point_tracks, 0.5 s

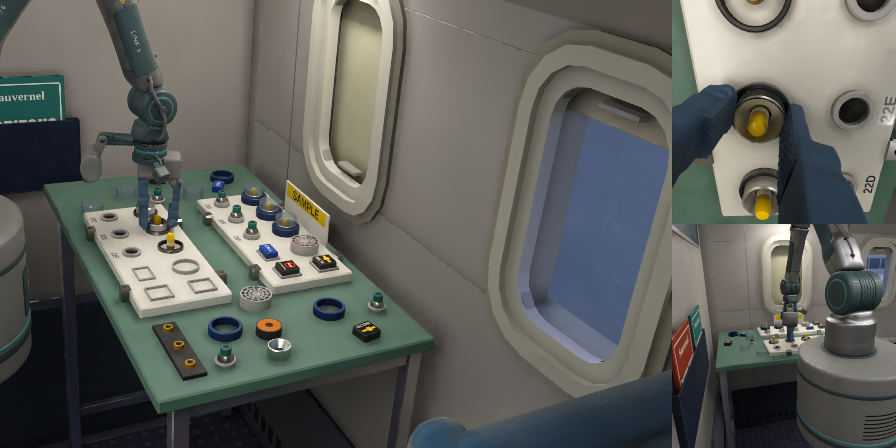R -383 -5 1659, -13 91 40, -97 -3 -24, 38. Base. Camera 755, 9 -91 -41
0: (149.0, 165.3, 1.610)
1: (161.4, 221.0, 1.665)
2: (132.3, 220.1, 1.652)
base: (0.000, 0.000, 0.000)

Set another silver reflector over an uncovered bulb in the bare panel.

0: (149.0, 166.1, 1.611)
1: (165.2, 221.8, 1.667)
2: (128.4, 220.7, 1.650)
